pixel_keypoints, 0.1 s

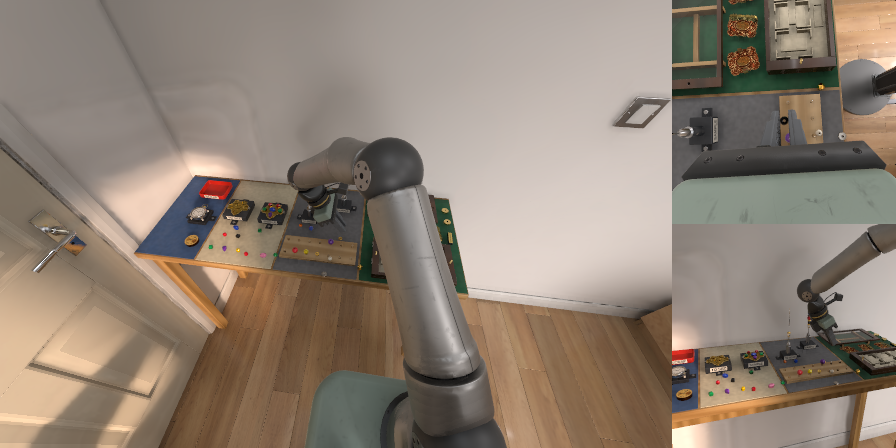R 19 7 834, 50 61 62, -11 75 -65, 12. Camera 742, 0 -66 -76

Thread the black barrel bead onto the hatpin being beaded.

R478447462499478470500486478
